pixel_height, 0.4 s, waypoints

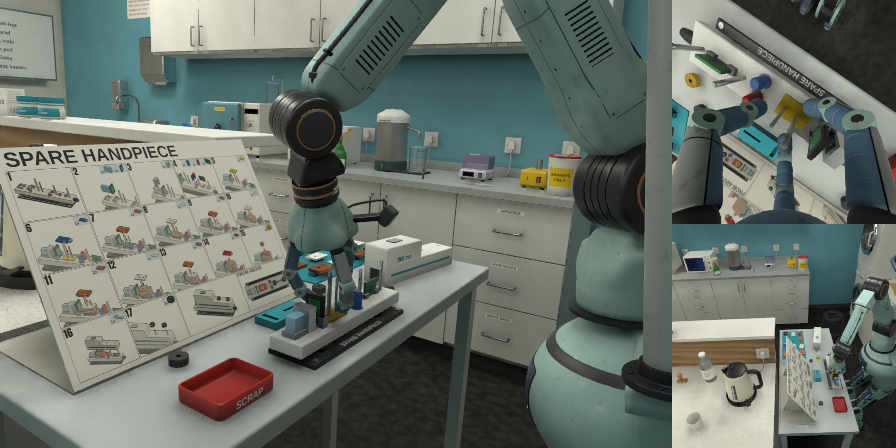R 7 260 720, 18 95 26, -53 31 -79, 44, tips 0 -29 147, 26 16 147, -26 16 147. Base. Camera 327, 1 22 98, 100 -4 0

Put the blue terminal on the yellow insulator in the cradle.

R331246127499500501498t500499500i500499500m500499500
